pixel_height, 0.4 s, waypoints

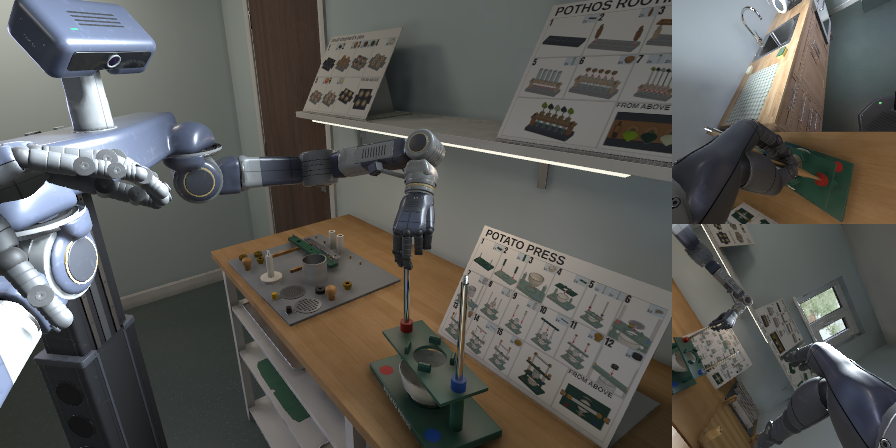R -195 136 310, 70 71 10, 49 -58 66, 96, tips 15 -12 123, 21 106 124, 4 106 125, -13 107 122, -28 104 102. L 121 393 773, 0 100 1, 36 -1 93, 0, tips 20 -39 124, 24 -51 124, 5 -56 125, -10 -43 56, -22 -42 51. Base. Camera 675, -2 37 93, 100 6 0

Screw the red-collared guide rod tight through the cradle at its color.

R107250539500500500500 L405260282499405500507t500503500i500496500m500496500r500500500l500500500 B500500500
